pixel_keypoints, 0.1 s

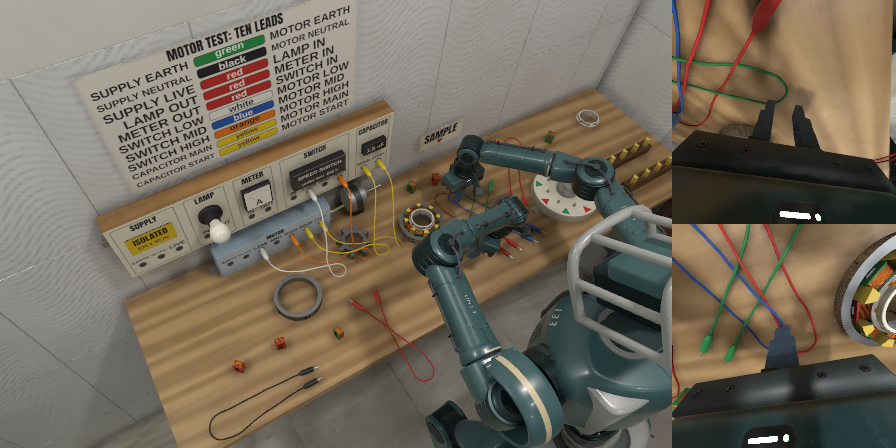R 358 -78 1560, 2 56 83, -87 42 -26, 0. L 376 70 1461, -25 48 84, -27 80 -54, 26. Base. Camera 1288, -1 -56 -83

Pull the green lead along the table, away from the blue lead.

R627420500623456501616462499 L656506501633545503635529499 B500500500
